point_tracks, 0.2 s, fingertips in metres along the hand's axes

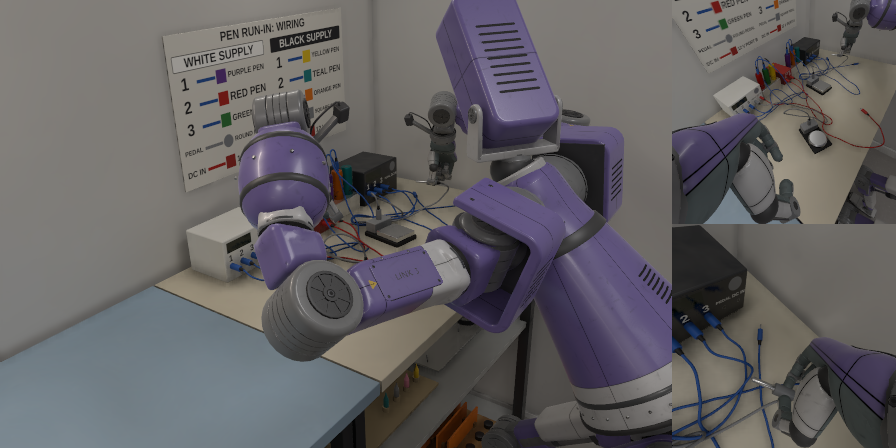R 256 -96 1667, -16 98 11, 39 -4 92, 1, tips 18 36 105, 19 57 107, 7 45 63, -10 43 56. L -6 -3 1026, 47 84 27, 33 12 -94, 15, tips 17 -26 107, 17 -68 108, 6 -44 74, -10 -40 66. Base. Camera 1456, -5 -92 -40
0: (440.7, 141.2, 1.654)
1: (431.5, 186.6, 1.657)
2: (433.5, 186.7, 1.676)
3 thumb: (0.018, 0.036, 0.105)
4 index: (0.019, 0.057, 0.107)
5 middle: (0.007, 0.045, 0.063)
6 ring: (-0.010, 0.043, 0.056)
10: (295.5, 156.4, 0.993)
11: (335.1, 222.2, 1.010)
12: (328.0, 219.6, 1.043)
13 thumb: (0.017, -0.026, 0.107)
14 index: (0.017, -0.068, 0.108)
15 middle: (0.006, -0.044, 0.074)
16 ring: (-0.010, -0.040, 0.066)
base: (0.000, 0.000, 0.000)

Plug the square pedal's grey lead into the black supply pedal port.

0: (439.2, 140.9, 1.664)
1: (426.2, 185.2, 1.673)
2: (429.5, 185.6, 1.689)
3 thumb: (0.020, 0.054, 0.094)
4 index: (0.023, 0.038, 0.094)
5 middle: (0.007, 0.045, 0.062)
10: (295.5, 156.4, 0.993)
11: (335.1, 222.2, 1.009)
12: (328.0, 219.6, 1.042)
13 thumb: (0.017, -0.025, 0.107)
